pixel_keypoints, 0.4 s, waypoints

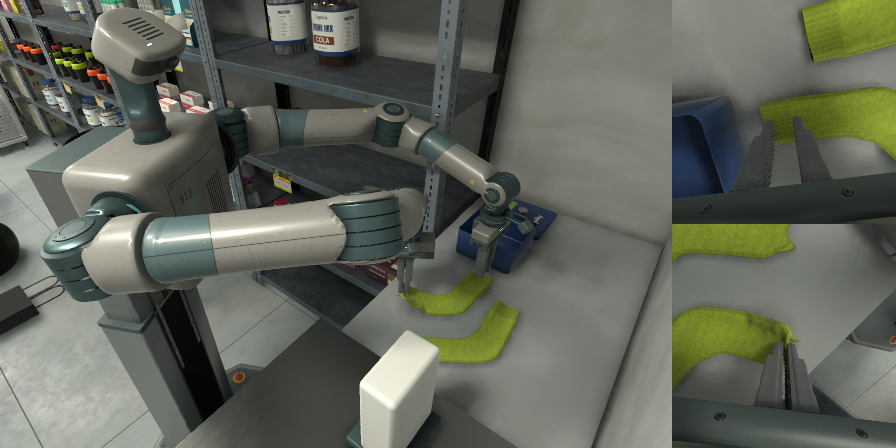R 176 163 1052, 5 81 58, -99 -5 15, 4. L 405 127 1121, 5 81 59, -69 45 -56, 24. Base. Camera 819, -5 -81 -59

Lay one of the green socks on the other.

R569539500573593499561592500 L650529516639584516646572515 B500500500
